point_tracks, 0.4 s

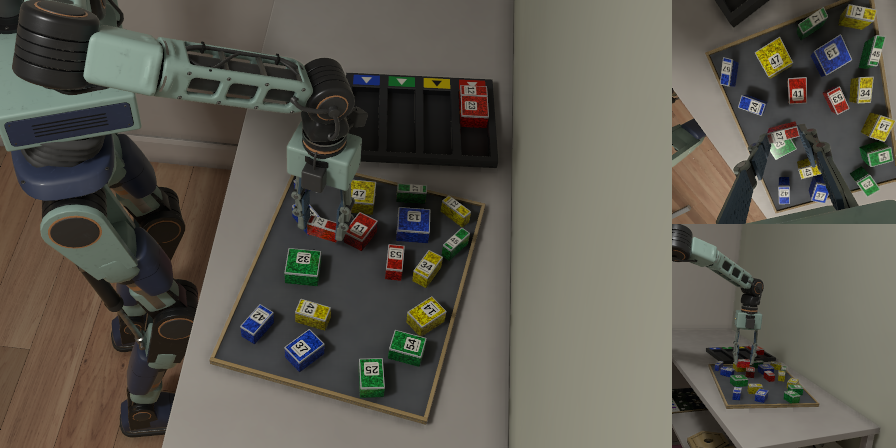R -21 -5 1504, -2 62 78, 94 29 -20, 49. Base. Camera 1288, 2 -62 -79
0: (322.8, 169.3, 1.410)
1: (301.3, 213.8, 1.511)
2: (342.4, 226.4, 1.497)
base: (0.000, 0.000, 0.000)

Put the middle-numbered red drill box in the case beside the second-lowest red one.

0: (368.2, 134.9, 1.454)
1: (346.0, 181.8, 1.554)
2: (383.8, 190.6, 1.543)
